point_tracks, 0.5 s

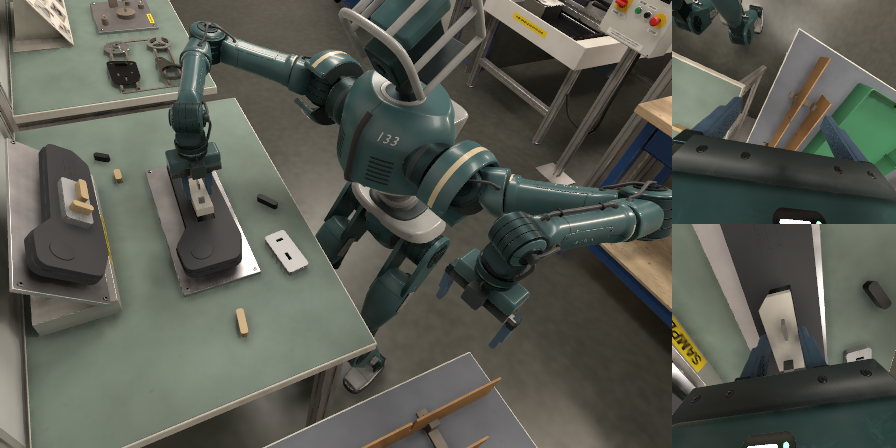R -330 -79 1079, -12 67 73, 89 -26 38, 39. L 232 160 787, -11 67 73, 64 62 -47, 110. Base. Camera 881, 11 -67 -73
0: (191.7, 150.7, 0.991)
1: (185.0, 193.1, 1.068)
2: (209.7, 187.4, 1.090)
10: (492.9, 274.4, 0.699)
11: (497.4, 342.0, 0.757)
12: (440.0, 289.1, 0.817)
base: (0.000, 0.000, 0.000)

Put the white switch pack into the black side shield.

0: (193.6, 160.6, 1.015)
1: (189.0, 200.8, 1.093)
2: (209.1, 196.1, 1.112)
